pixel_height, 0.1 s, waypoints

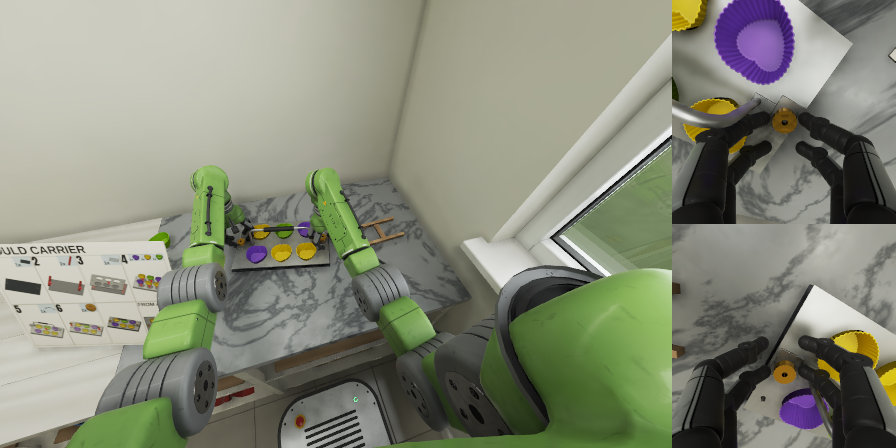R -35 635 474, 0 100 0, -83 0 -55, 31, tips 18 -23 146, 18 23 146, -18 24 147, -18 -24 147. L -342 635 484, 0 100 0, -83 0 -56, 29, tips 19 23 147, 18 -23 146, -18 -22 146, -18 22 146. Base. Head -17 49. Camera 676, 0 76 65, 100 0 0

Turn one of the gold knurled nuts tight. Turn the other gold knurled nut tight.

R325239041500494500500t500500500i500501500m500500500r500500500 L238237042500495500499t500500499i500500500m500499501 B500499500 E501500
